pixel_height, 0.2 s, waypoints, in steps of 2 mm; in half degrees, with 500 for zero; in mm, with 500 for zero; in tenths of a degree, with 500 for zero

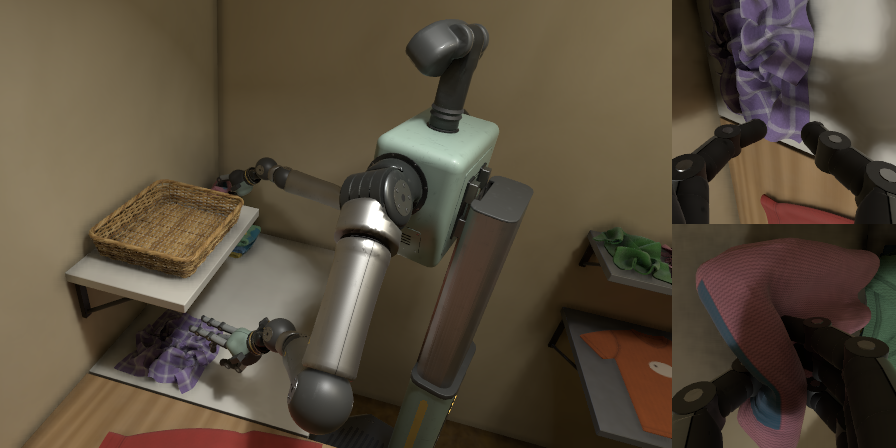R -311 825 1431, -72 64 29, 61 77 -17, 4, tips 0 -11 144, 23 4 145, 0 11 148, -23 3 145. L -178 936 793, -65 71 29, 64 71 -30, 24, tips 0 22 145, 23 -99 132, 0 -20 146, -23 -102 129. Base. Camera 1833, 7 53 84, 99 -13 0

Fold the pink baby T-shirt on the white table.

R219194500500501500496t500513494i500496499m500488496r500497498 L219355448500501500501t500500500i500496496m500500500r500500500 B500500500
